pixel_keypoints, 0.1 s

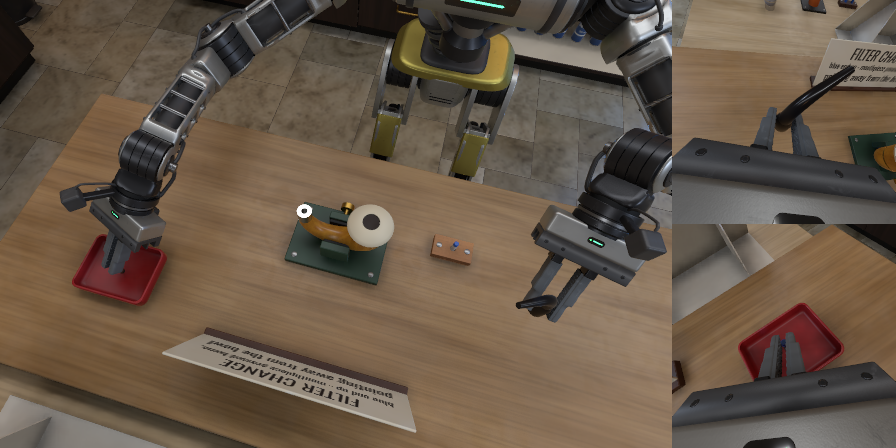R -373 66 665, -46 79 40, -78 -58 25, 8. L 274 108 525, -37 86 35, -87 -45 20, 22. Camera 679, 1 -41 -91

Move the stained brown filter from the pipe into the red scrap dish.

R297472507287570504272548509 L758504500697614496712625504
